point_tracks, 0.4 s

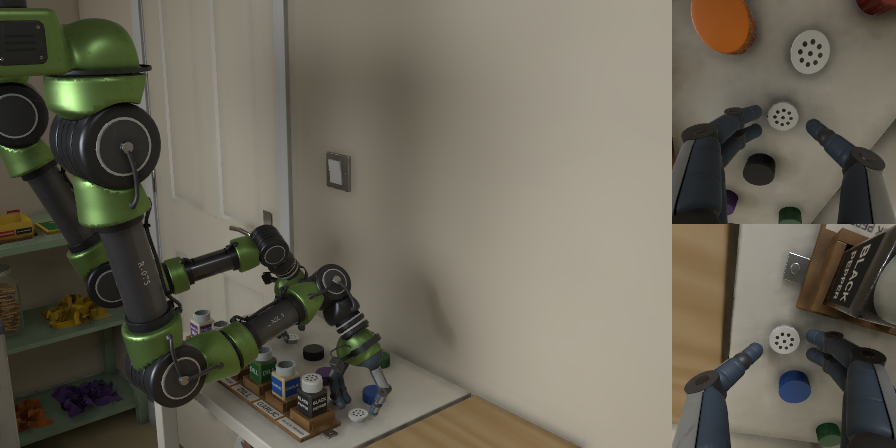R 44 343 1403, 0 96 29, -86 -14 49, 47, tips 0 -32 146, 12 32 147, -12 32 147. L -104 250 1741, 0 96 26, 64 -20 74, 48, tips 0 33 146, 12 -32 147, -12 -32 146. Base. Camera 1596, -1 -96 -27
0: (358.4, 345.1, 1.368)
1: (373.7, 406.8, 1.386)
2: (342.9, 397.6, 1.419)
3: (0.000, -0.032, 0.146)
4: (0.012, 0.032, 0.147)
5: (-0.012, 0.032, 0.147)
10: (290.3, 280.3, 1.709)
11: (300.7, 323.6, 1.766)
12: (281.1, 332.5, 1.716)
13: (0.000, 0.033, 0.146)
14: (0.012, -0.032, 0.147)
15: (-0.012, -0.032, 0.146)
base: (0.000, 0.000, 0.000)

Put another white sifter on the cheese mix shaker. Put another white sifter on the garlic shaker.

0: (359.2, 354.3, 1.373)
1: (369.5, 414.5, 1.396)
2: (346.8, 407.3, 1.420)
3: (0.000, -0.024, 0.146)
4: (0.012, 0.024, 0.147)
5: (-0.012, 0.022, 0.147)
10: (290.3, 287.7, 1.716)
11: (298.1, 332.0, 1.765)
12: (283.5, 338.5, 1.727)
13: (0.000, 0.024, 0.146)
14: (0.012, -0.024, 0.147)
15: (-0.012, -0.022, 0.146)
